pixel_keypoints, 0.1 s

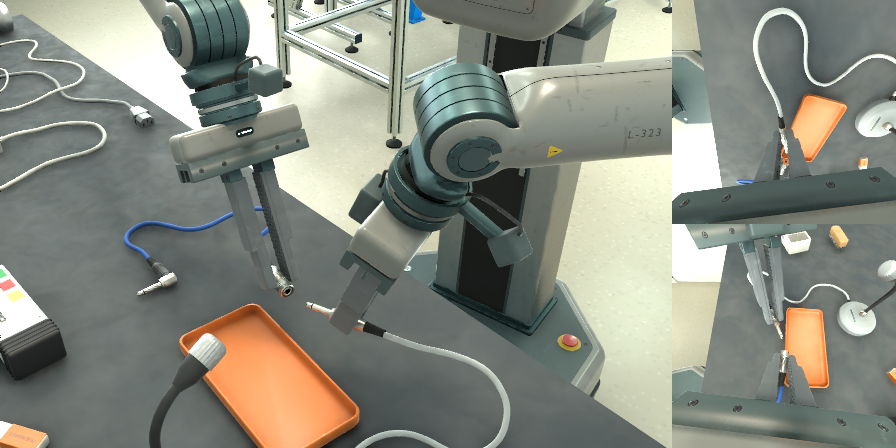R -62 52 810, 26 95 18, -85 31 -41, 15. L 13 88 762, -33 63 70, -49 53 -70, 11. Camera 608, 0 -80 -60

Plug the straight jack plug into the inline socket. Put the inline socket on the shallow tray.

R386437432439596439424610443 L554551429502673446514654435
